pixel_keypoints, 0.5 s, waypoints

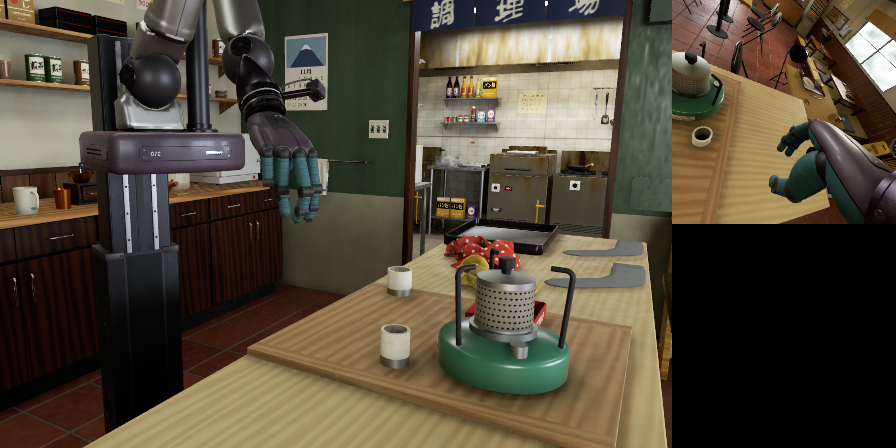R -59 -20 730, -1 98 18, 54 15 -83, 37, tips 15 21 124, 24 72 125, 6 73 125, -10 40 66, -22 39 59. Base. Camera 368, 1 -98 -17

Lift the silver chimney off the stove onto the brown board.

R614369538597489540624499534t500499500i500502500m500501500r501500500l501500500
